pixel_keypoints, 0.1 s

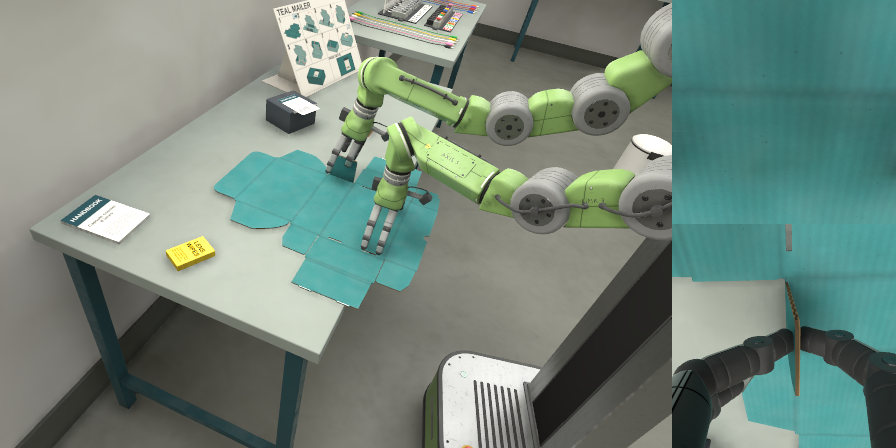R 25 -177 1191, -28 64 71, -38 60 -70, 0, tips 18 1 142, 18 14 145, -18 70 147, -18 -38 146. L 116 9 1101, -13 75 65, -37 57 -73, 126, tips 19 94 133, 18 -94 133, -18 -94 134, -18 94 133. Base. Camera 1506, 13 -75 -65

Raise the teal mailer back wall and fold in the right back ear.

R529349498517401498514406498t500511493i500486495m500500500r500500500 L556453506536537504553486505t500498501i500503502m500503502r500497502 B500500500
